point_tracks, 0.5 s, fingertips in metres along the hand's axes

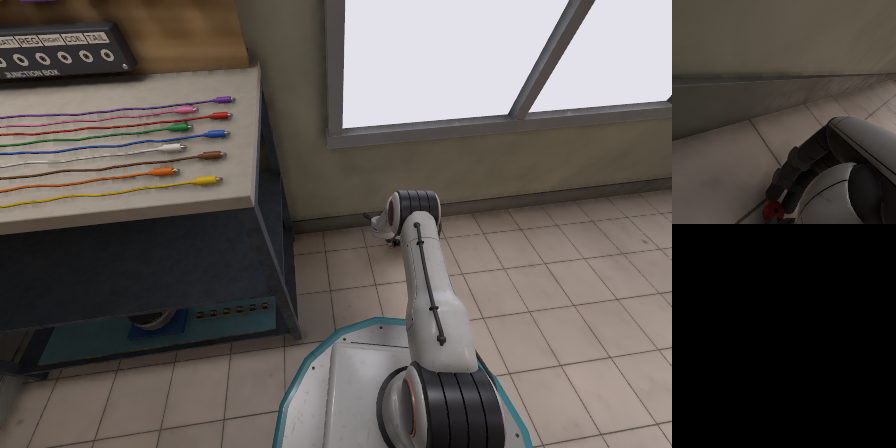R 279 90 1266, 2 60 80, 82 -47 33, 15, tips 21 45 178, 34 82 178, 9 80 178, -14 59 80, -31 59 73. Base. Head 5 52. Camera 1088, 0 -62 -79
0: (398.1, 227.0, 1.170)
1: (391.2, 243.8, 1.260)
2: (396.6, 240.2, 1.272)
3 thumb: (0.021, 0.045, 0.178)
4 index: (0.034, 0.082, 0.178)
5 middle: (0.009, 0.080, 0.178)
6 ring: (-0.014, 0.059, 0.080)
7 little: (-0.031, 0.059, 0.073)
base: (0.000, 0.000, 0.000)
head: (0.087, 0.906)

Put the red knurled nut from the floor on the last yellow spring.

0: (398.2, 226.6, 1.169)
1: (392.4, 242.7, 1.261)
2: (395.6, 240.6, 1.268)
3 thumb: (0.022, 0.062, 0.173)
4 index: (0.032, 0.075, 0.176)
5 middle: (0.008, 0.073, 0.176)
6 ring: (-0.014, 0.061, 0.079)
7 little: (-0.031, 0.060, 0.072)
head: (0.085, 0.906)
